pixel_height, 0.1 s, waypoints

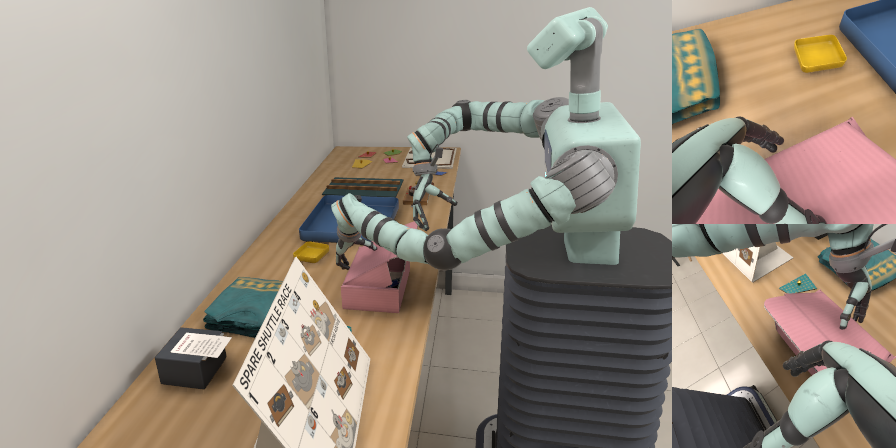R 237 609 1410, 61 70 -37, -80 55 -25, 81, tips 13 -11 103, 18 87 105, 4 89 105. L 22 724 1422, 59 71 38, 80 -56 -19, 81, tips 14 7 103, 17 -89 104, 4 -90 105. Base. Camera 821, -3 40 92, 100 6 0

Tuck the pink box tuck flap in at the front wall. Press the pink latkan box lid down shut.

R435223201497504495500t500501500i500502499m500500500 L360256095500499501500t496498500m500500500 B500501500
